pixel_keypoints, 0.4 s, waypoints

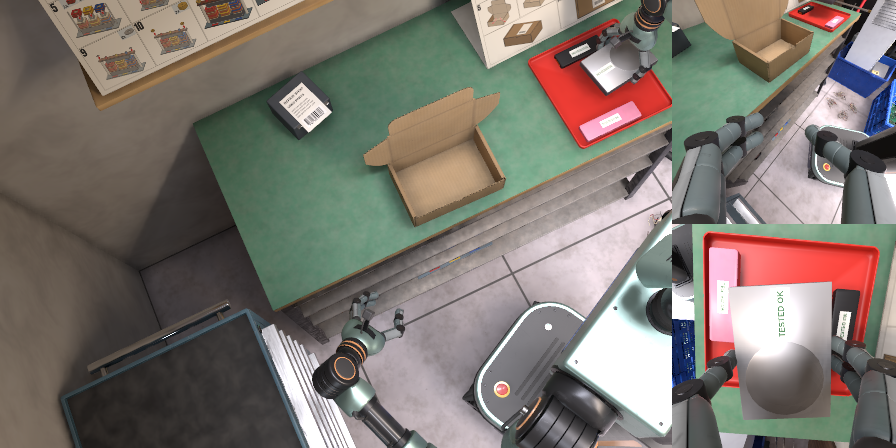R 669 -386 1765, -5 37 93, -53 -79 29, 96, tips 0 -58 146, 12 56 147, -12 56 146. L 105 179 1607, 45 -48 75, 87 43 -25, 46, tips 0 32 145, 12 -30 147, -12 -31 147. Base. Camera 2571, -13 -28 -95

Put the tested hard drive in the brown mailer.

R776230478772305476743259478t500520500i500485500m500483501 L523673500562635500532612501t500500500i500500501m500500500 B500500500
